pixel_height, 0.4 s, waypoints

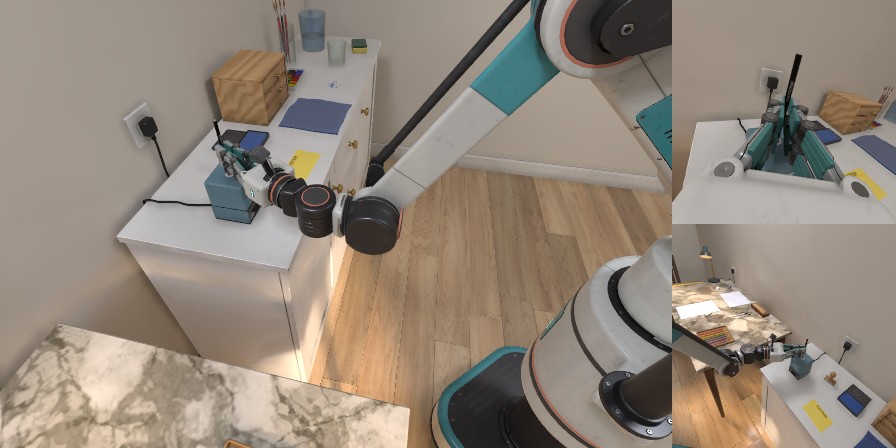R -227 425 610, -76 -1 66, 66 0 76, 7. Camera 597, -1 72 70, 100 1 0

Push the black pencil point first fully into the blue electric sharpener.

R230163152499500499493
